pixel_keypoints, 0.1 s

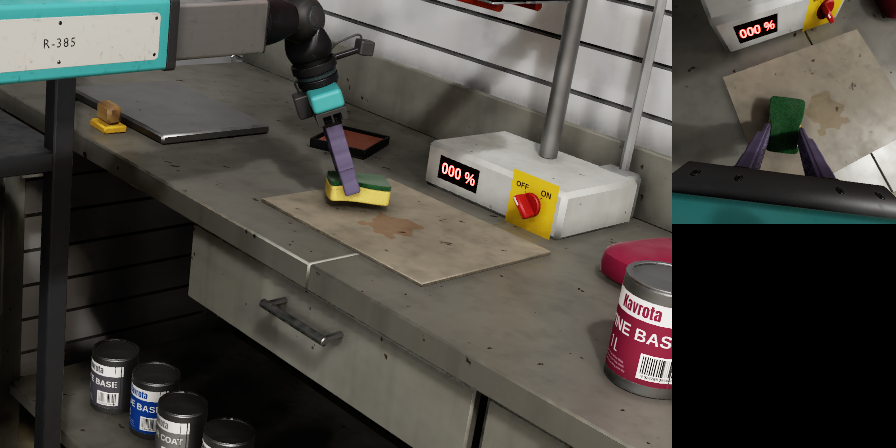R 19 -68 1764, 27 88 39, 16 36 -92, 48. Camera 1464, 12 -93 -34

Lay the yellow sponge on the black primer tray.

R490330500507424499514444501
